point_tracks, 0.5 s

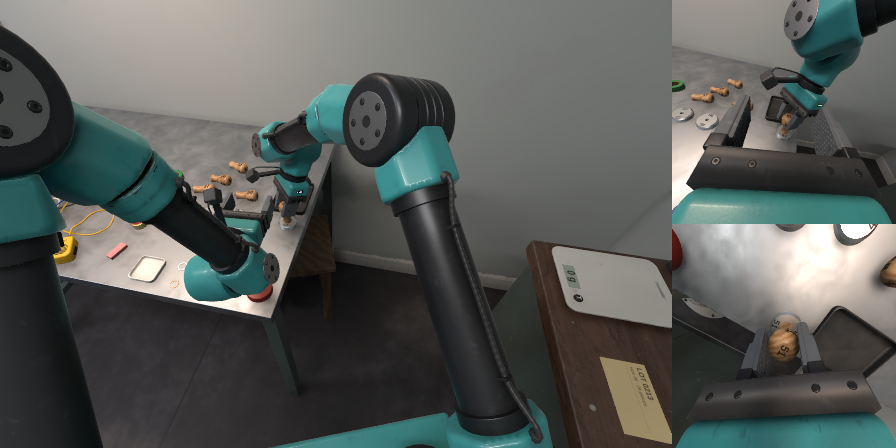R -135 -44 873, -28 75 60, -48 -65 58, 32. L -184 -43 696, 12 -70 70, 99 9 -8, 76. Camera 699, 0 -66 -75
0: (293.7, 168.3, 0.800)
1: (288.4, 212.6, 0.857)
2: (280.7, 200.4, 0.888)
10: (229.2, 245.0, 0.612)
11: (270.7, 204.8, 0.693)
12: (227.1, 201.0, 0.700)

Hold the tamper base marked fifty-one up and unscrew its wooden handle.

0: (290.1, 136.5, 0.734)
1: (283.7, 185.6, 0.794)
2: (277.1, 175.7, 0.819)
10: (254.0, 249.7, 0.674)
11: (288.3, 205.3, 0.736)
12: (247.0, 201.6, 0.743)
